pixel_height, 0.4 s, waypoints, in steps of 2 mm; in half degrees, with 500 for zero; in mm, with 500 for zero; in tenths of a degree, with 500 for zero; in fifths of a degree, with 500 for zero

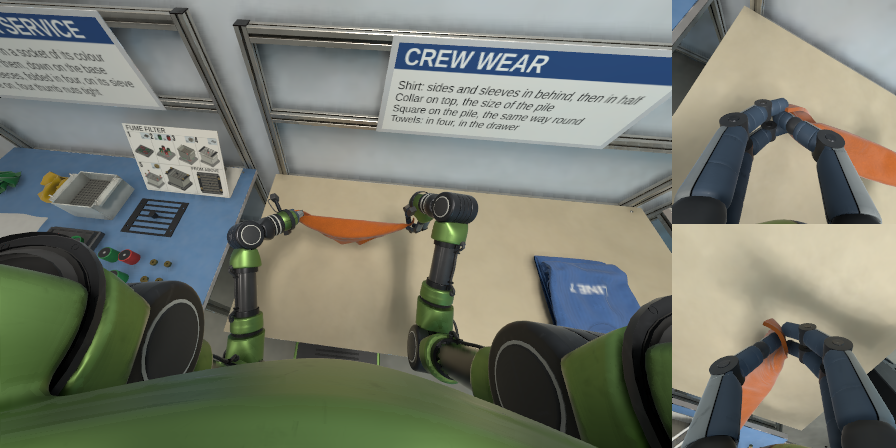R 254 661 376, 1 100 7, 40 6 -91, 0, tips 0 -10 145, 12 6 146, -12 6 147. L -147 662 418, 7 74 67, 96 -23 15, 0, tips 0 -4 142, 12 -4 147, -12 4 142. Base. Head 6 60. Camera 1698, 0 87 50, 100 0 0

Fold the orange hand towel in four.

R406218502498500501500t500533479i500475485m500472483 L297209502t500474480i500528483m500516490 B500500500 E499500
